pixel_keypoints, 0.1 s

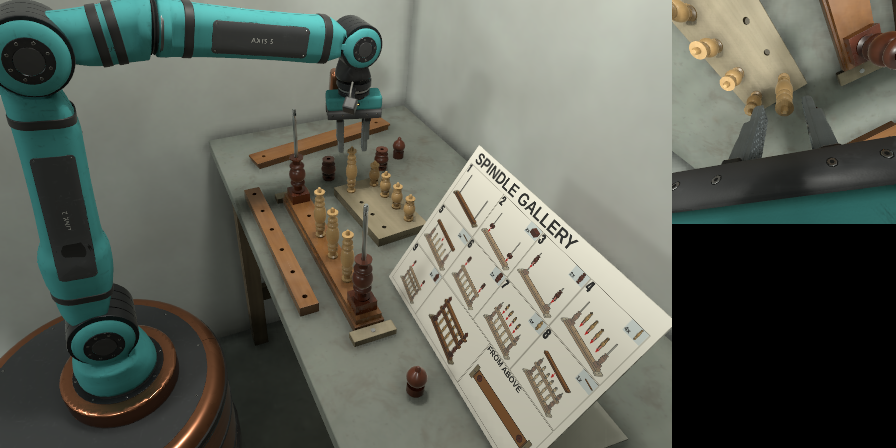R 36 -171 1159, 0 79 61, -99 7 -9, 39. Camera 718, 0 -79 -61

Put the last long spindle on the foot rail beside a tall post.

R517324516
